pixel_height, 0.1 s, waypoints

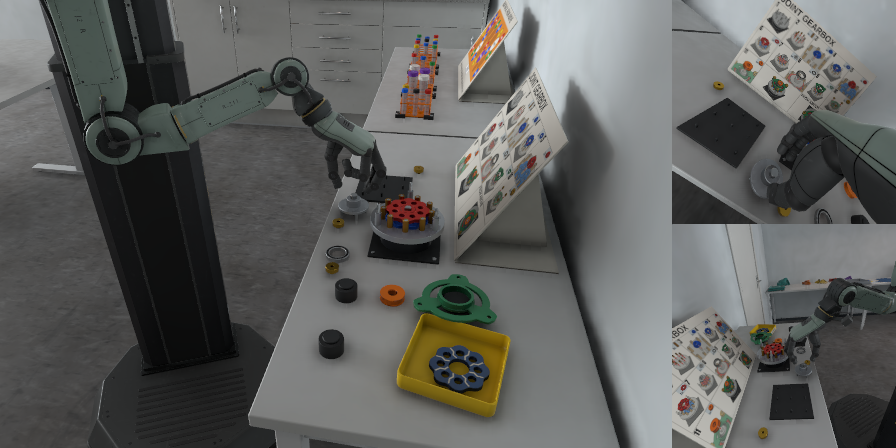R 29 523 974, 0 100 0, 98 0 -19, 48, tips 19 23 149, 31 89 150, 8 89 150, -14 48 80. Base. Camera 603, -1 54 84, 100 2 0

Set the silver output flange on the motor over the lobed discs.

R352182077500500500501t500501500i500500500m500499500r500500500 B500500500
